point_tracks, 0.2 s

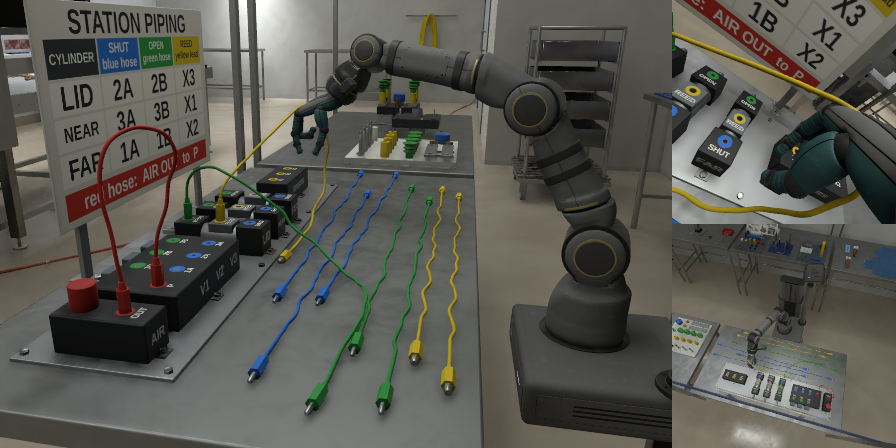R -55 -147 1155, -9 98 19, -92 -16 36, 11, tips 13 23 104, 13 57 106, 5 36 62. Base. Camera 357, 0 -95 -31
0: (312.3, 85.4, 1.132)
1: (314.3, 148.8, 1.150)
2: (299.9, 147.0, 1.161)
3: (0.013, 0.023, 0.104)
4: (0.013, 0.057, 0.106)
5: (0.005, 0.036, 0.062)
base: (0.000, 0.000, 0.000)

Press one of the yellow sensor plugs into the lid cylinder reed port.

0: (327.9, 86.4, 1.165)
1: (333.9, 146.9, 1.201)
2: (319.7, 145.3, 1.211)
